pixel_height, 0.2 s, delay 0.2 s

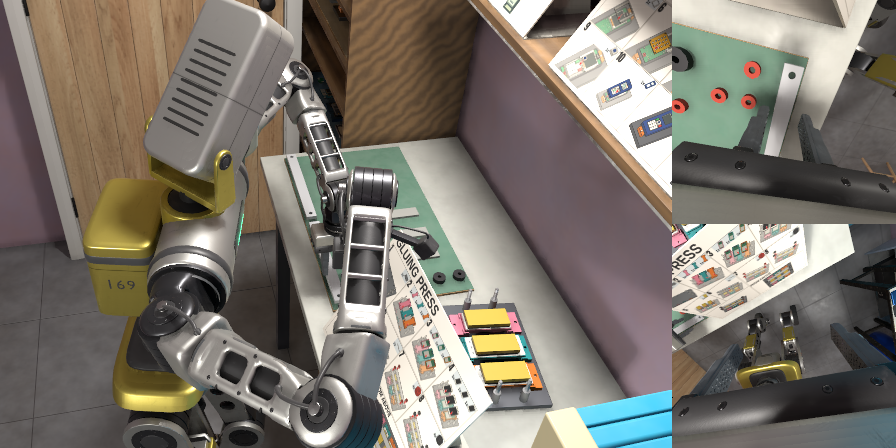R 77 792 731, 0 100 0, -1 0 -100, 110. L 59 1139 1147, 0 100 0, -97 0 -24, 38. Base. Camera 1211, 3 66 75, 100 -5 0

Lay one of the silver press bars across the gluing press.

R359299419 L332260065500500500500 B500500500
